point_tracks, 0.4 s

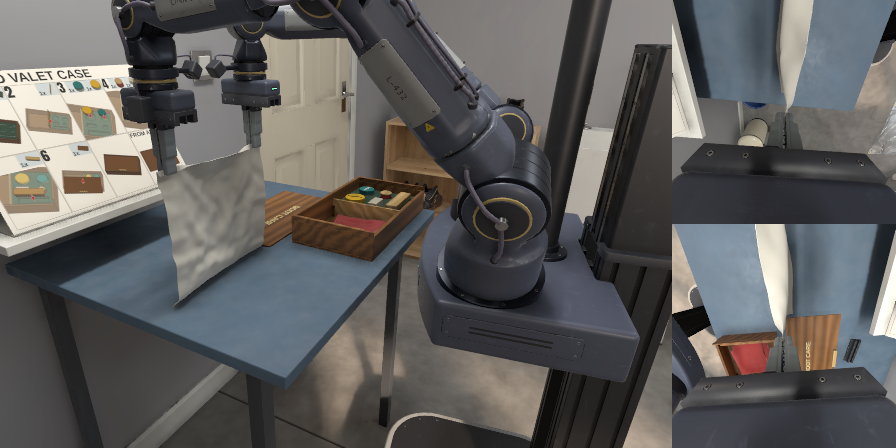R -169 -170 899, -1 92 39, -89 -19 42, 2. L -274 -93 711, -2 92 39, 89 19 -42, 2. Base. Camera 451, 1 -92 -39
0: (249.0, 78.7, 0.853)
1: (257.1, 140.7, 0.895)
2: (248.5, 139.6, 0.904)
10: (155.4, 88.5, 0.664)
11: (170.9, 166.5, 0.706)
12: (161.1, 164.6, 0.716)
base: (0.000, 0.000, 0.000)

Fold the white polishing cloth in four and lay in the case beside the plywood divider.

0: (272.1, 100.0, 0.845)
1: (278.8, 161.4, 0.888)
2: (270.6, 160.2, 0.896)
10: (183.9, 115.8, 0.656)
11: (197.3, 192.9, 0.699)
12: (187.9, 190.9, 0.707)
